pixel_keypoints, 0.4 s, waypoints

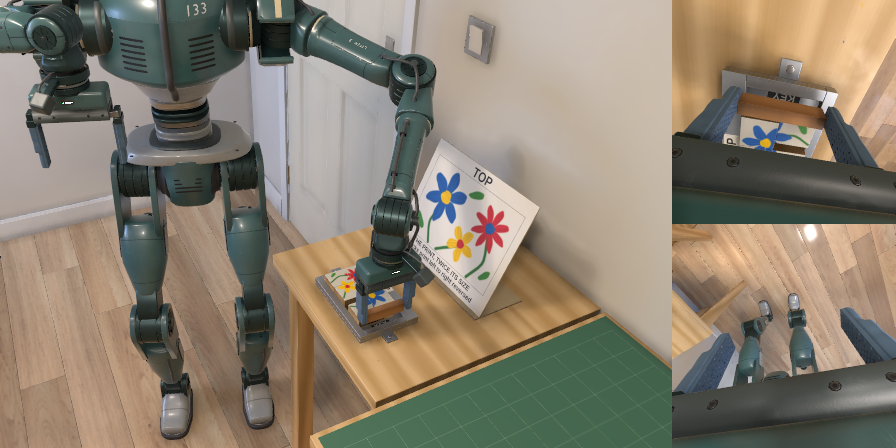R -410 -109 1035, -3 82 58, -99 7 -15, 110. L 92 159 1189, -2 82 58, -90 24 -37, 86. Base. Camera 1666, 3 -82 -58

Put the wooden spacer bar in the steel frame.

R234296500 L549552506525637509568615504 B500500500
